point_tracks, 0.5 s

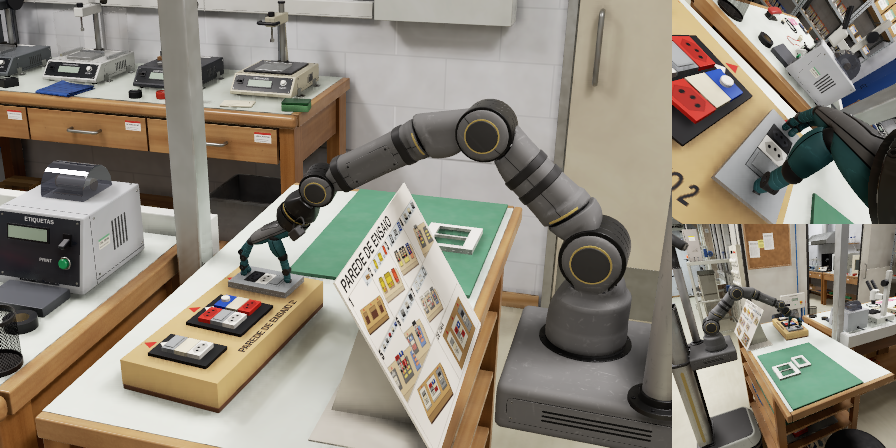R -131 92 1665, -1 92 39, -92 -16 36, 75, tips 12 -6 104, 18 83 105, 3 82 104. Base. Camera 793, 0 -93 -38
0: (263.0, 212.8, 1.618)
1: (287.6, 277.0, 1.648)
2: (242.2, 267.9, 1.682)
3: (0.012, -0.006, 0.104)
4: (0.018, 0.083, 0.105)
5: (0.003, 0.082, 0.104)
base: (0.000, 0.000, 0.000)

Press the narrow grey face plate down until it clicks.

0: (263.6, 218.2, 1.622)
1: (288.7, 282.1, 1.650)
2: (243.4, 273.3, 1.685)
3: (0.013, -0.003, 0.105)
4: (0.018, 0.085, 0.105)
5: (0.004, 0.088, 0.107)
